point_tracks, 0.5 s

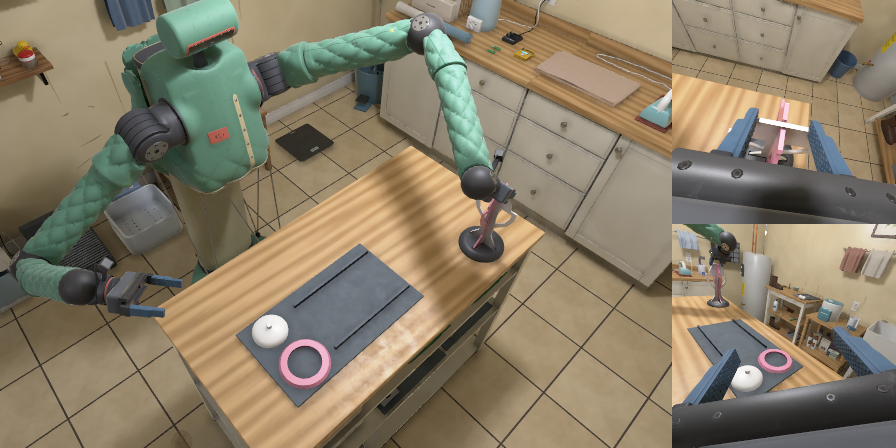R -392 171 1112, 99 12 2, -3 43 -90, 110. L 485 -104 1387, 58 1 82, 67 56 -48, 59. Base. Camera 2124, 1 -66 -75
0: (116.2, 290.3, 1.110)
1: (176.8, 281.2, 1.171)
2: (157.4, 312.7, 1.054)
10: (488.2, 184.5, 1.289)
11: (512.6, 194.7, 1.368)
12: (489.8, 180.4, 1.406)
base: (0.000, 0.000, 0.000)

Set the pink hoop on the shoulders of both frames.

0: (116.5, 290.3, 1.110)
1: (177.0, 281.2, 1.171)
2: (157.7, 312.7, 1.054)
10: (488.1, 184.8, 1.287)
11: (515.1, 196.6, 1.362)
12: (487.5, 179.2, 1.408)
